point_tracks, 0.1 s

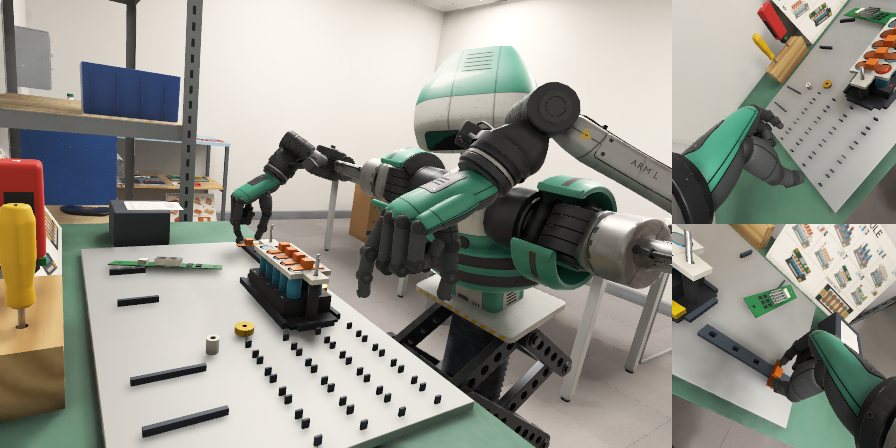R -189 24 931, -12 96 24, -83 3 -55, 13, tips 15 27 124, 15 67 126, 7 43 74, -10 40 66, -22 39 60. L 76 69 463, -12 97 23, 97 7 23, 53, tips 16 -1 124, 15 -93 125, 6 -43 74, -10 -41 66, -22 -39 59. Base. Camera 313, 13 -96 -24
0: (252.3, 179.5, 0.903)
1: (255.3, 233.4, 0.941)
2: (241.0, 234.1, 0.922)
3: (0.015, 0.027, 0.124)
4: (0.015, 0.067, 0.126)
5: (0.007, 0.043, 0.074)
6: (-0.010, 0.040, 0.066)
7: (-0.022, 0.039, 0.060)
10: (423.8, 176.8, 0.435)
11: (435.6, 287.6, 0.471)
12: (372.9, 285.1, 0.454)
13: (0.016, -0.001, 0.124)
14: (0.015, -0.093, 0.125)
15: (0.006, -0.043, 0.074)
16: (-0.010, -0.041, 0.066)
17: (-0.022, -0.039, 0.059)
base: (0.000, 0.000, 0.000)

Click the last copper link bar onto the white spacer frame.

0: (252.0, 182.7, 0.904)
1: (255.0, 236.5, 0.942)
2: (240.7, 237.2, 0.924)
3: (0.015, 0.027, 0.125)
4: (0.015, 0.066, 0.125)
5: (0.007, 0.043, 0.073)
6: (-0.010, 0.040, 0.065)
7: (-0.021, 0.039, 0.060)
10: (423.9, 176.8, 0.435)
11: (435.8, 287.7, 0.471)
12: (372.7, 285.2, 0.454)
14: (0.015, -0.094, 0.125)
15: (0.006, -0.043, 0.075)
17: (-0.021, -0.039, 0.059)
